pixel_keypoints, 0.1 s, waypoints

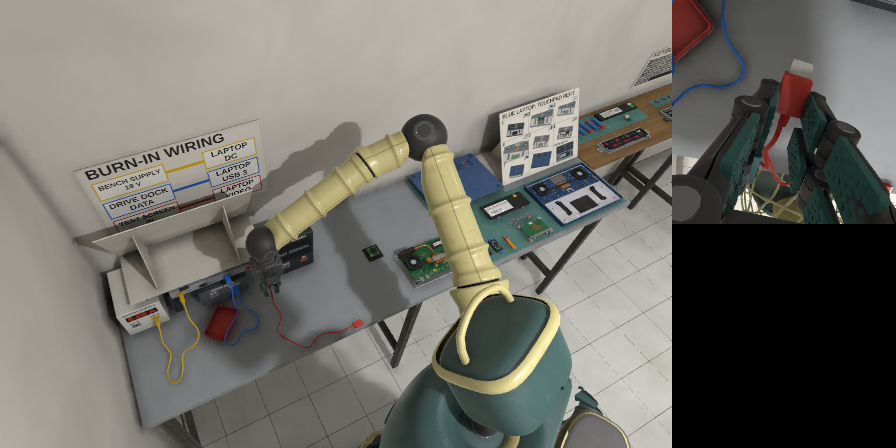R -197 182 1313, -5 57 82, 92 -29 26, 19. Base. Camera 1325, 3 -62 -79

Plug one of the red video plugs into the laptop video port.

R418555540418586538424582535 B500500500
